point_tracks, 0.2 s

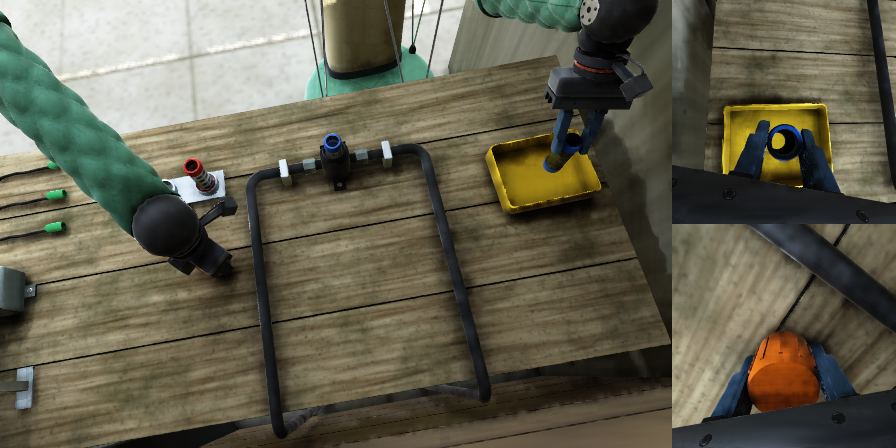R -227 67 829, 6 31 95, 82 52 -23, 52. L 382 -128 728, 3 77 64, -100 -2 8, 31. Camera 809, -6 -32 -95
0: (188.5, 241.5, 0.716)
1: (197.9, 248.9, 0.838)
2: (227.7, 269.8, 0.821)
10: (594.4, 71.7, 0.651)
11: (553.4, 144.3, 0.730)
12: (585.7, 144.6, 0.726)

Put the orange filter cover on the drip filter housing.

0: (187.0, 240.9, 0.711)
1: (198.9, 250.4, 0.831)
2: (224.4, 267.3, 0.818)
10: (594.4, 71.8, 0.651)
11: (556.8, 144.4, 0.729)
12: (582.3, 144.6, 0.726)
